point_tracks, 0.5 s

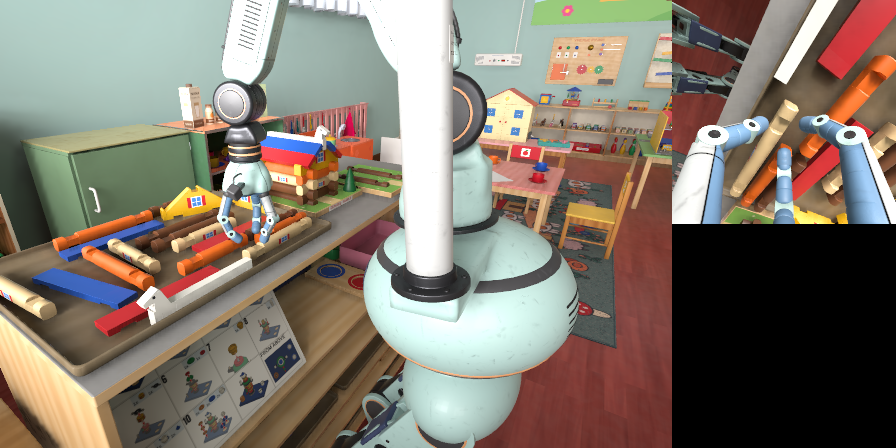R -167 18 759, 0 92 39, -85 -21 48, 41, tips 0 -29 147, 24 14 147, -25 14 147. Base. Camera 1197, 1 -92 -40
0: (246.3, 173.8, 0.711)
1: (263.2, 235.3, 0.744)
2: (240.5, 228.6, 0.773)
3: (0.000, -0.029, 0.147)
4: (0.024, 0.014, 0.147)
5: (-0.025, 0.014, 0.147)
base: (0.000, 0.000, 0.000)

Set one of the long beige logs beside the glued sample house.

0: (246.5, 175.3, 0.713)
1: (263.4, 236.7, 0.745)
2: (240.6, 229.9, 0.775)
5: (-0.025, 0.015, 0.147)
